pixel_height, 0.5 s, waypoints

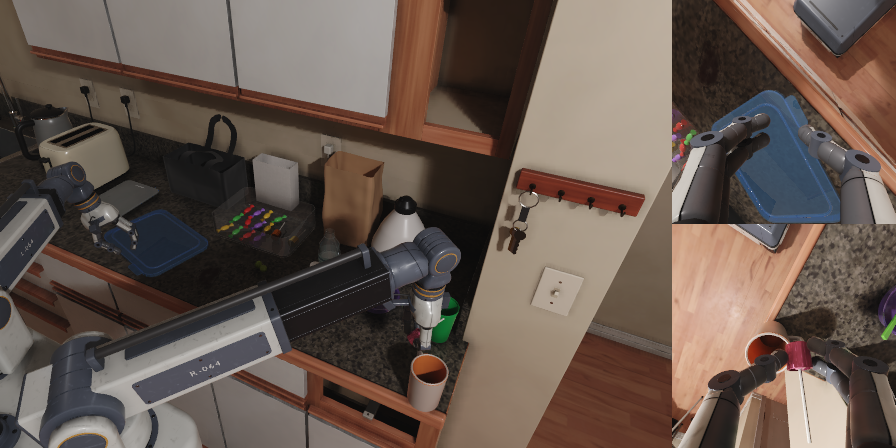R 183 728 609, 0 100 4, -10 -4 99, 21, tips 0 -4 143, 12 32 147, -12 36 147. L -579 800 988, 33 94 5, -91 33 -24, 29, tips 0 24 145, 12 -23 147, -12 -23 147. Camera 901, 1 58 81, 100 -2 0

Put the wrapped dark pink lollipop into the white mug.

R433361145495484500485t500503499i500498500m500498500 L124245101500500500501t500501500i500500500m500500500
